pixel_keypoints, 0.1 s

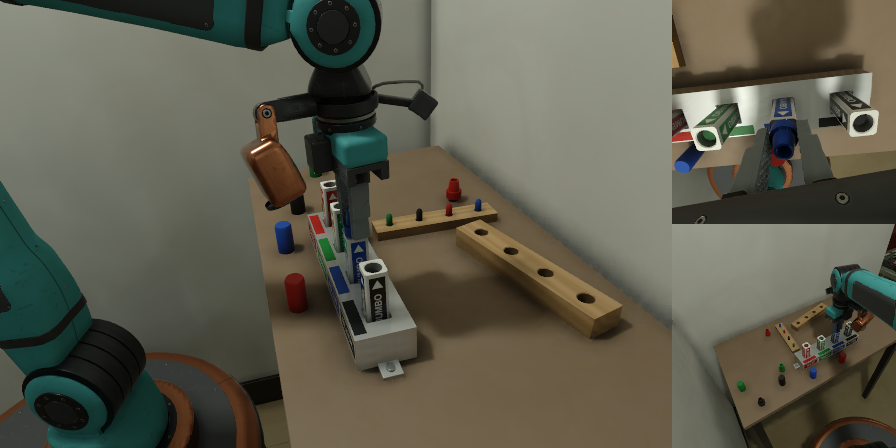R 22 -3 566, 9 86 50, 33 44 -83, 25. Camera 402, -9 -87 -49

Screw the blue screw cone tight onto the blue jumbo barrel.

R509350500509479511526513489
